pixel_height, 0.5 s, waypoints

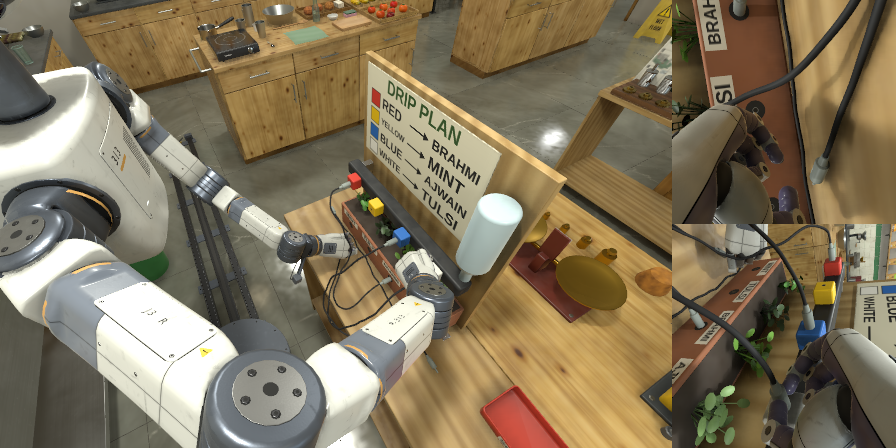R 168 642 363, 55 77 32, -50 -1 87, 2, tips 22 35 106, 18 59 108, 7 45 63, -10 43 55, -22 42 51. L -22 846 610, 23 64 73, -95 0 30, 12, tips 17 -28 107, 17 -66 108, 6 -43 74, -10 -40 66, -21 -39 60. Base. Camera 885, -4 77 64, 100 5 0

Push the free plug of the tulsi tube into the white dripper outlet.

R425276241500500500498t501527480i507473479m500500500r500501500l501499501 L343248014500499500501t500499501i500501500m500500500r500500500l500500500 B500500500
